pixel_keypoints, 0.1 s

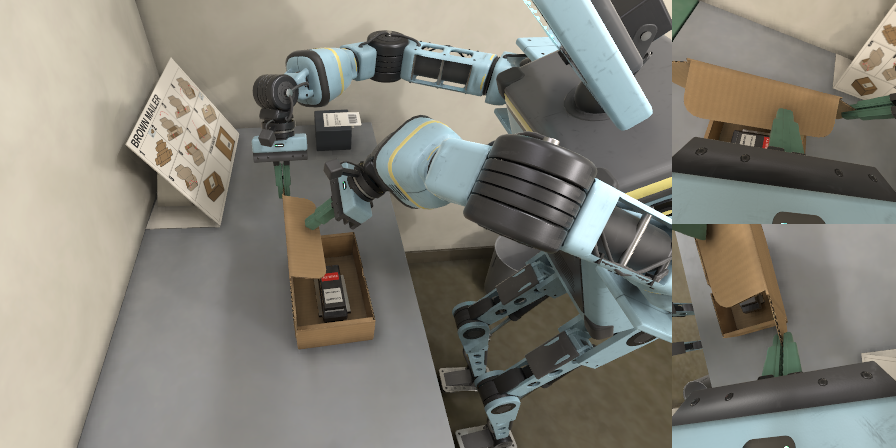R -113 -69 925, 4 93 36, -100 6 -6, 2. L -44 -4 807, -71 50 49, -11 -77 63, 0. Base. Camera 801, 0 -70 -72

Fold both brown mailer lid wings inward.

R443369500452451500445452500 L528446430485498450486515444 B500500500
